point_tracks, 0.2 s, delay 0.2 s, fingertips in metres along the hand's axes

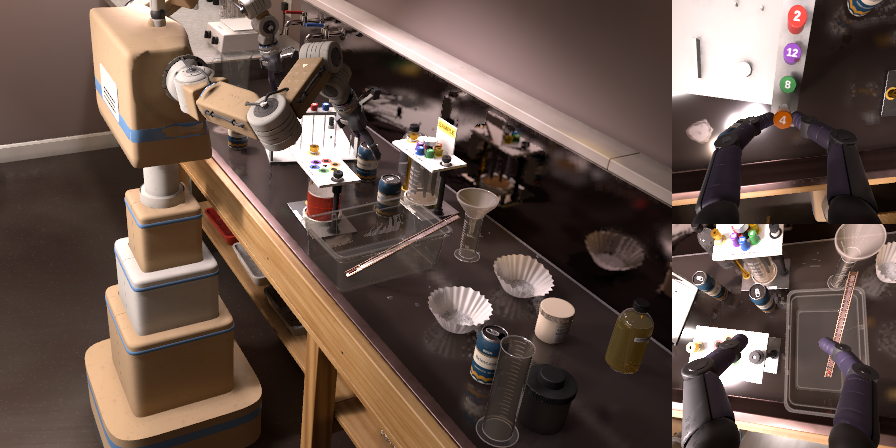R 77 -200 1844, 35 53 77, 46 62 -63, 84, tips 0 -51 146, 0 50 146. L -180 -401 2318, 13 81 57, 38 49 -79, 16, tips 0 15 146, 0 -17 146. Base. Camera 1059, 7 -86 -50
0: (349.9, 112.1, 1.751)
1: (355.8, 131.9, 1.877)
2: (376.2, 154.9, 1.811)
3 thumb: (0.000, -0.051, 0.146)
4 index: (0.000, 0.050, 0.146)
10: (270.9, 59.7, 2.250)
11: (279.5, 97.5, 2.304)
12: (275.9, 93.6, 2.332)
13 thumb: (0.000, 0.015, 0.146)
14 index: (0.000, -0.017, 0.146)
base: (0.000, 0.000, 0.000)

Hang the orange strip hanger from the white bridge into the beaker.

0: (349.9, 112.1, 1.751)
1: (355.8, 131.8, 1.877)
2: (376.2, 154.9, 1.811)
10: (271.6, 33.7, 2.210)
11: (279.5, 72.1, 2.269)
12: (277.3, 69.9, 2.286)
13 thumb: (0.000, -0.001, 0.138)
14 index: (0.000, 0.007, 0.135)
